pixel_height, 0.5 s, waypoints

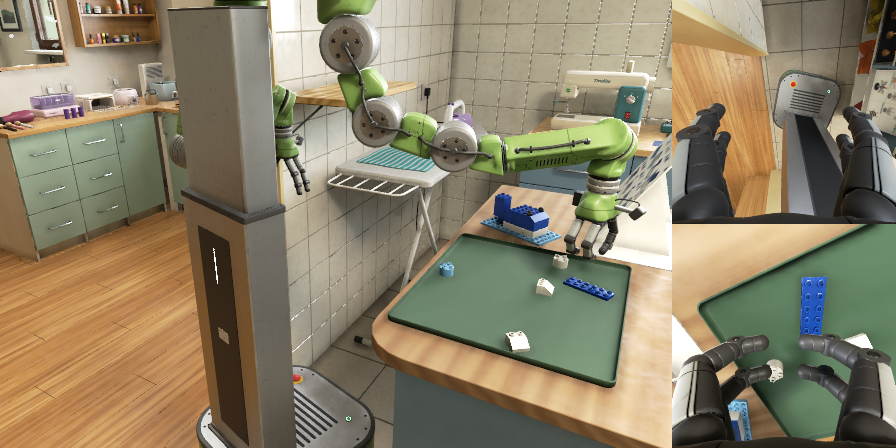R 547 486 998, 0 100 1, -79 0 -62, 28, tips 18 -22 131, 18 22 131, -18 22 130, -18 -22 130. L -163 471 1478, 0 100 0, 80 0 -59, 126, tips 18 74 147, 18 -74 147, -18 -74 147, -18 74 147. Base. Camera 549, 0 38 93, 100 1 0

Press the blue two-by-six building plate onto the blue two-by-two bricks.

R591273044499499500501t500500500i500500500m500500500r500500500 L284184078 B500500500
